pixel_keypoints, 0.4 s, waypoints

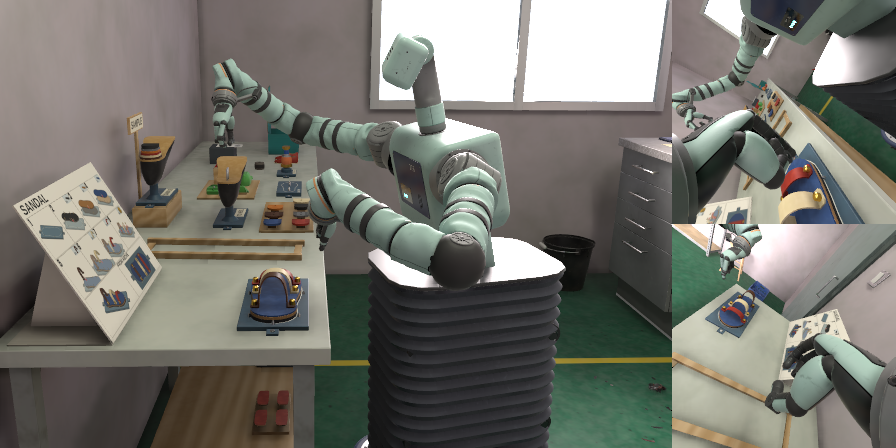R -278 -194 1705, 9 96 25, -22 26 -94, 12, tips 15 22 90, 15 57 92, 5 37 62. L -31 48 1407, -19 85 49, -4 49 -87, 0, tips 18 -37 68, 14 -40 104, 5 -37 63. Base. Camera 548, 1 -96 -27

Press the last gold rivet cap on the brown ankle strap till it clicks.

R385315500394384502388387498t500500500i500500499m500500500 L511449449499531451500524452t500500500i500500500m500500500 B500500500
